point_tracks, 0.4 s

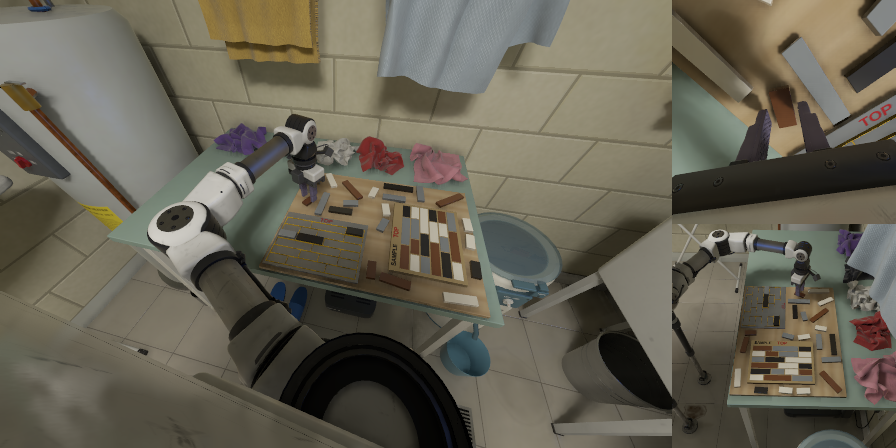R -90 -96 744, 0 66 76, 76 49 -42, 32. Base. Camera 1320, 0 -66 -76
0: (304.2, 163.3, 0.653)
1: (302.5, 190.9, 0.755)
2: (313.7, 197.6, 0.733)
base: (0.000, 0.000, 0.000)

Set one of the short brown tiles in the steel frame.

0: (304.6, 166.3, 0.661)
1: (302.9, 193.2, 0.763)
2: (314.0, 200.0, 0.741)
